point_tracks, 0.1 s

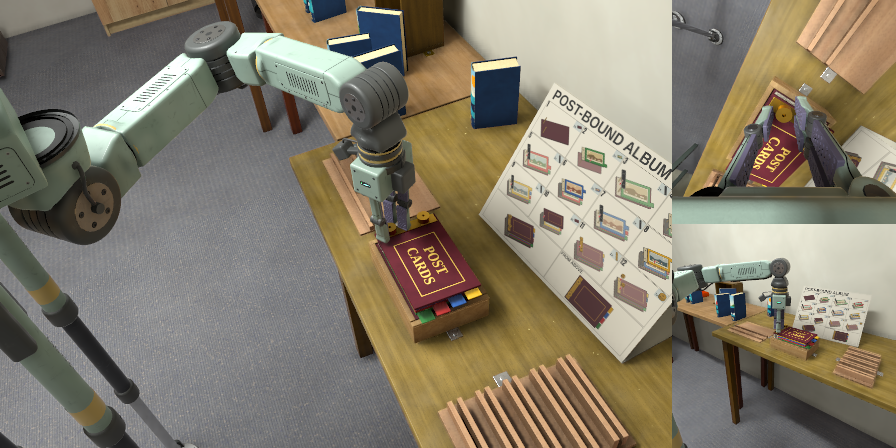R 86 0 998, 15 69 71, 62 -62 48, 27. Camera 817, -15 -69 -71
0: (381.7, 166.5, 0.913)
1: (380.1, 232.6, 0.987)
2: (397.3, 214.1, 1.009)

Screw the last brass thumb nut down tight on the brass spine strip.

0: (381.4, 166.7, 0.913)
1: (379.4, 234.2, 0.984)
2: (397.3, 212.8, 1.011)
